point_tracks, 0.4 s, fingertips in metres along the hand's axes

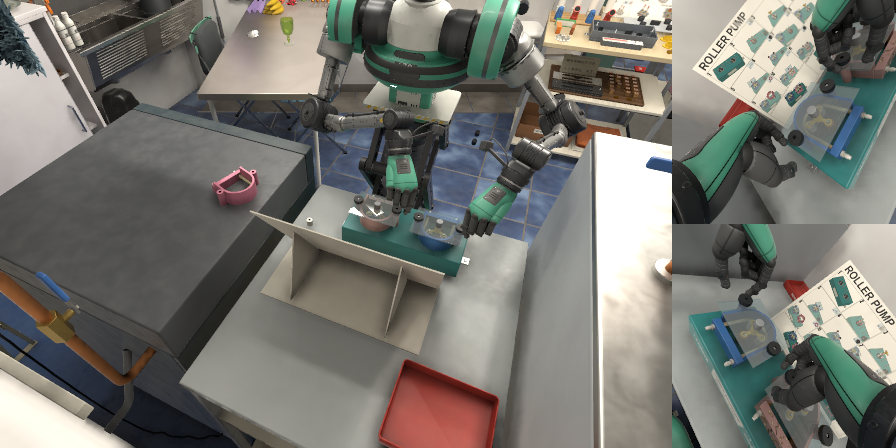R 183 -53 1010, 2 68 73, 9 73 -68, 17, tips 14 25 124, 15 70 126, 6 43 75, -10 41 66, -21 39 60. L 345 15 943, 2 68 73, 81 -44 39, 16, tips 15 -25 124, 15 -69 126, 6 -43 75, -10 -40 66, -21 -39 59. Base. Camera 834, -2 -68 -73
0: (408.9, 168.0, 0.922)
1: (401.7, 198.5, 1.023)
2: (404.6, 208.0, 0.998)
3 thumb: (0.014, 0.025, 0.124)
4 index: (0.015, 0.070, 0.126)
5 middle: (0.006, 0.043, 0.075)
6 ring: (-0.010, 0.041, 0.066)
7 little: (-0.021, 0.039, 0.060)
10: (485.3, 193.7, 0.856)
11: (477.0, 225.9, 0.950)
12: (467.5, 232.3, 0.937)
13 thumb: (0.015, -0.025, 0.124)
14 index: (0.015, -0.069, 0.126)
15 middle: (0.006, -0.043, 0.075)
16 ring: (-0.010, -0.040, 0.066)
17 little: (-0.021, -0.039, 0.059)
base: (0.000, 0.000, 0.000)

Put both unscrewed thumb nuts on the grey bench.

0: (401.6, 172.0, 0.911)
1: (395.2, 202.6, 1.011)
2: (397.9, 211.9, 0.987)
4 index: (0.015, 0.068, 0.126)
7 little: (-0.021, 0.040, 0.060)
10: (472.8, 190.5, 0.861)
11: (465.9, 223.1, 0.955)
12: (456.5, 229.2, 0.942)
14 index: (0.015, -0.068, 0.125)
16 ring: (-0.010, -0.040, 0.067)
base: (-0.001, 0.000, 0.000)
